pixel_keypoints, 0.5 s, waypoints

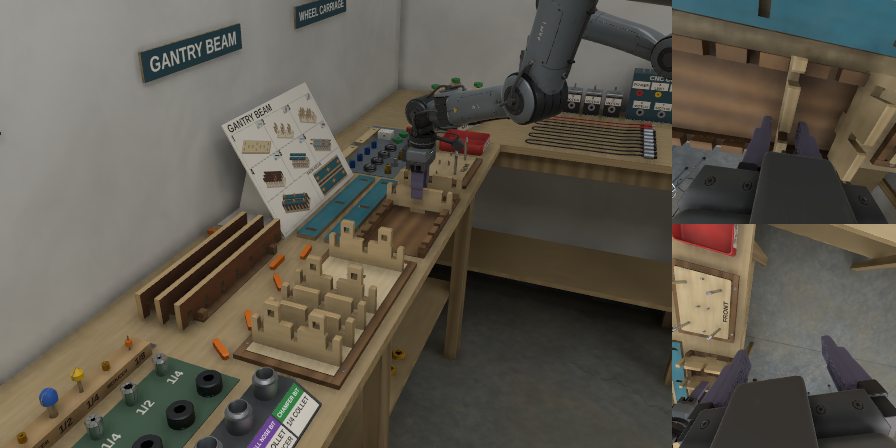R 559 -386 1665, 1 89 46, 100 -1 1, 94. L 212 -84 1552, 1 89 46, 41 -42 81, 32. Base. Camera 1551, -1 -89 -46

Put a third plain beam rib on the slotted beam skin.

R709220500 L584385502583449493581454510 B500500500
